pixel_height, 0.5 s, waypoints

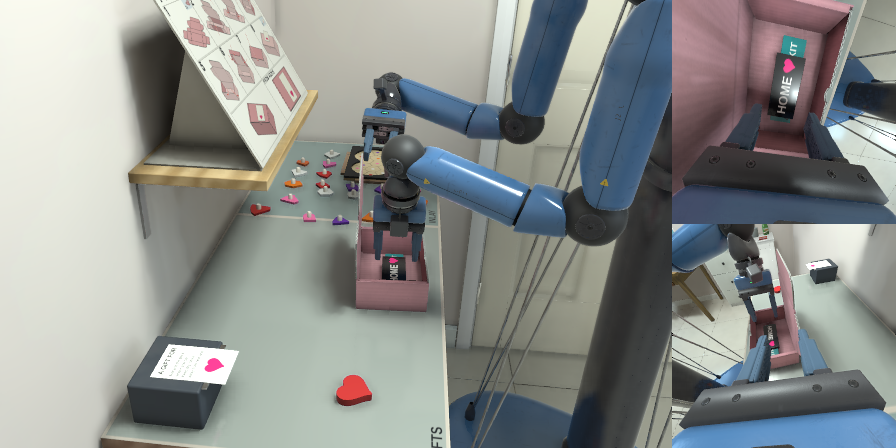R 96 495 1267, -17 40 -90, -98 -4 17, 40. L 122 612 1047, 2 98 21, 100 0 -8, 61. Base. Camera 704, 0 47 88, 100 -1 0

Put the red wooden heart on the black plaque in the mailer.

R377153209500500500500 L393307090503495501522
